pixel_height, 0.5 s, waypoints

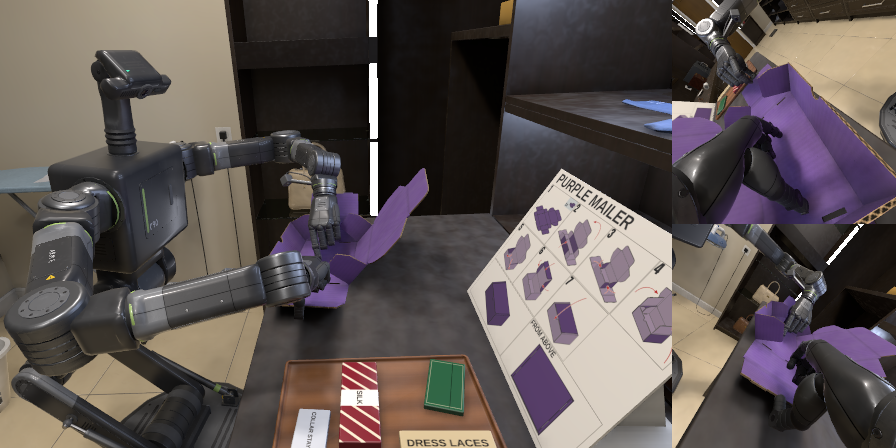R -80 448 701, 6 93 36, 13 -37 92, 26, tips 16 18 106, 16 76 108, 6 43 74, -10 40 66, -22 39 60. L -52 469 950, 10 100 -1, 13 0 99, 69, tips 15 13 123, 15 -99 125, 6 -44 75, -10 -40 66, -21 -39 60. Base. Camera 484, -2 39 92, 100 4 0

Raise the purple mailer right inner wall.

R306279060509500500499t499501499i500500500m500500500r500500500l500500500 L322254002506500500485t500500500i502508502m500499500r500500500l500500500 B500500500
